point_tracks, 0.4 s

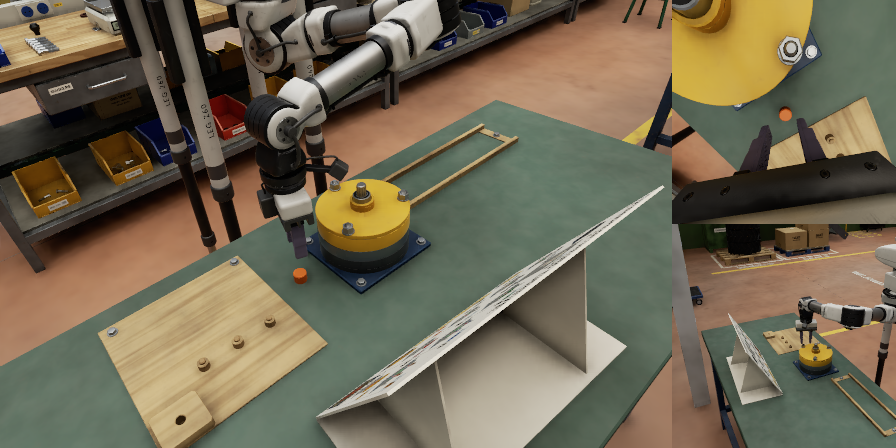R -66 31 778, 9 77 63, 35 57 -75, 36. Base. Camera 591, -8 -77 -63
0: (284.7, 183.0, 0.703)
1: (291.2, 232.0, 0.799)
2: (300.6, 251.7, 0.758)
base: (0.000, 0.000, 0.000)

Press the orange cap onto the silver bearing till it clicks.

0: (284.2, 195.1, 0.715)
1: (288.0, 243.3, 0.809)
2: (303.1, 260.9, 0.770)
